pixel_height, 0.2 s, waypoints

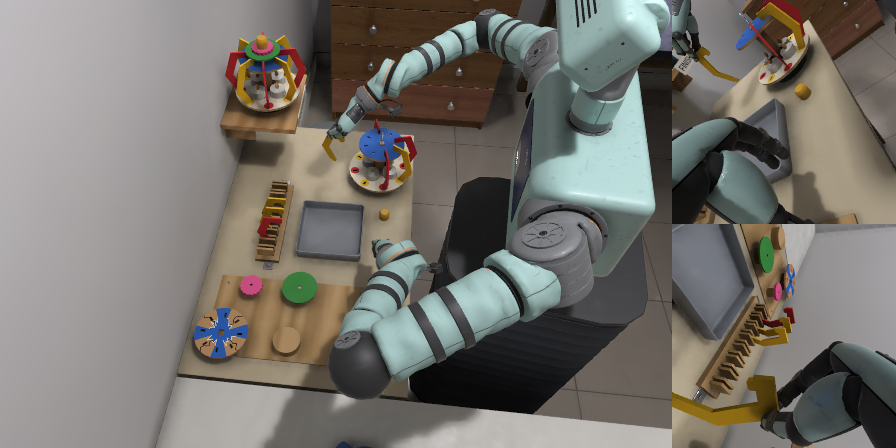R -17 901 924, -60 74 29, -46 -3 -89, 0, tips 12 31 104, 14 44 106, 4 35 56. L 107 992 590, 0 100 0, 27 0 -96, 65, tips 13 0 105, 18 -78 106, 4 -78 105. Base. Camera 1082, 0 81 58, 100 0 0

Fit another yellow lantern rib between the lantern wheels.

R347127170499513500500t501507498i501494498m500500500 L384267091500500500499t500500501i500500500m500500500 B500500500
